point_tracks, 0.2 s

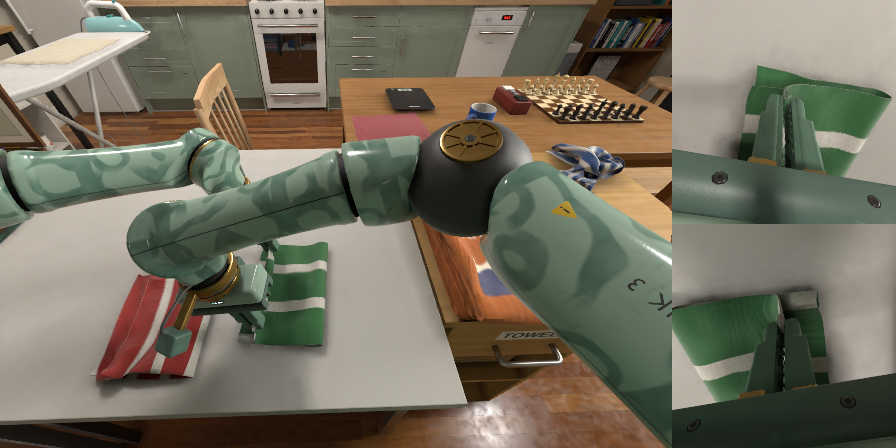R -132 156 440, 19 69 70, -98 13 14, 4. L -133 42 551, 27 65 70, 96 -20 -19, 5. Base. Head 0 46. Camera 1216, 0 -70 -72
0: (216.6, 279.7, 0.356)
1: (260.2, 319.2, 0.438)
2: (246.3, 320.3, 0.442)
10: (237.9, 201.7, 0.466)
11: (274.8, 242.7, 0.548)
12: (263.6, 245.0, 0.553)
base: (0.000, 0.000, 0.000)
head: (0.002, 0.800)

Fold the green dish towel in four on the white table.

0: (217.6, 279.4, 0.357)
1: (264.4, 318.7, 0.438)
2: (242.4, 320.4, 0.443)
10: (238.9, 201.6, 0.465)
11: (278.2, 242.2, 0.547)
12: (261.0, 245.6, 0.553)
